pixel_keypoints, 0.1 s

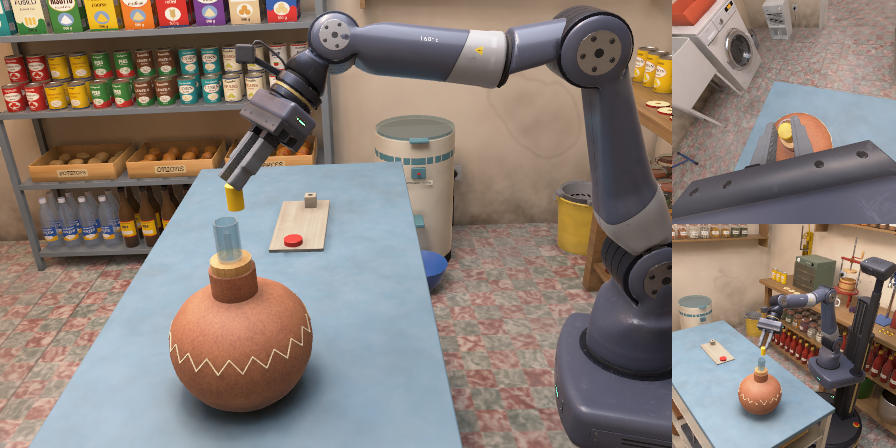R -136 -63 811, -60 80 -2, -50 -35 79, 22. Base. Camera 1426, -5 -90 -44

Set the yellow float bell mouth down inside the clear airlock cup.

R443331493392444498385433487 B500500500
